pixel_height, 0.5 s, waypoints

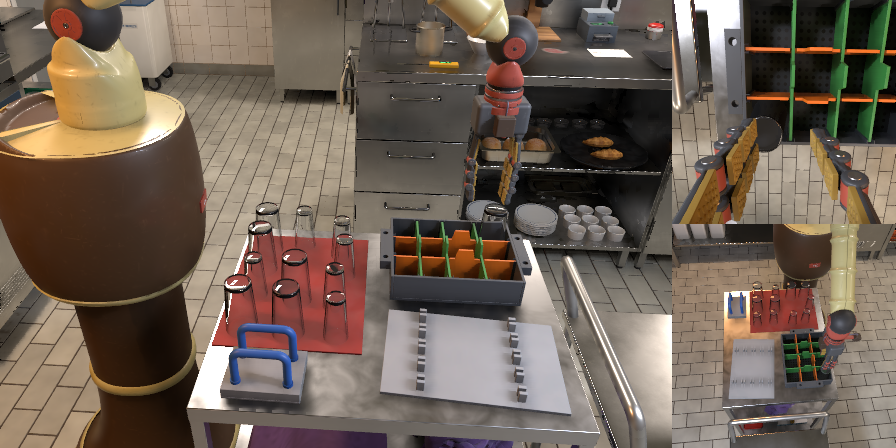R 291 545 969, 1 100 0, -100 1 1, 52. Base. Camera 699, 0 54 84, 100 0 0

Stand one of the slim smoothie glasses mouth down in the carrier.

R385195142500431500494 B500500500
